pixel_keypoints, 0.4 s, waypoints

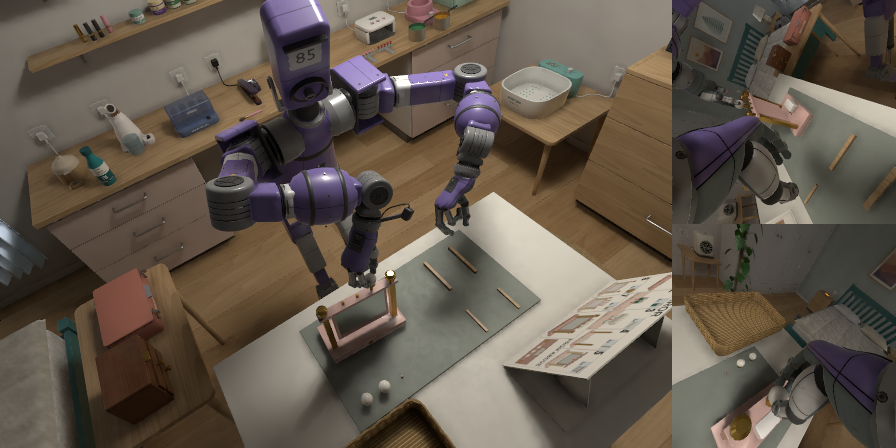R 78 123 946, 25 58 77, -57 73 -37, 18, tips 15 30 124, 24 63 125, 6 64 125, -10 43 56. L 323 5 1065, 38 85 38, 89 -44 10, 34, tips 15 -22 125, 24 -71 126, 7 -71 125, -10 -40 66. Base. Camera 1087, -15 -64 -75

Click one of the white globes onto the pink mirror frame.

R526532502535571498529581502t503517495i498491497m500492497r500500500 L607442500627495500611507500t500500500i500500500r500499500 B500500500
